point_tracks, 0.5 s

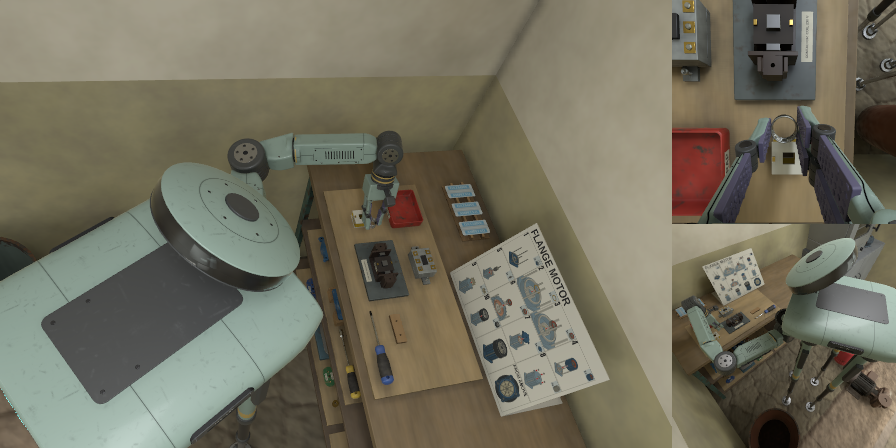R 106 -13 1524, -13 74 66, -96 8 -28, 26. Base. Camera 1341, 19 -52 -83
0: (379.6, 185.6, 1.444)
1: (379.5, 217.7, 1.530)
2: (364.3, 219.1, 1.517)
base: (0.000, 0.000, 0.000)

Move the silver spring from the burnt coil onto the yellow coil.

0: (372.0, 173.2, 1.473)
1: (371.3, 205.3, 1.559)
2: (358.4, 206.4, 1.548)
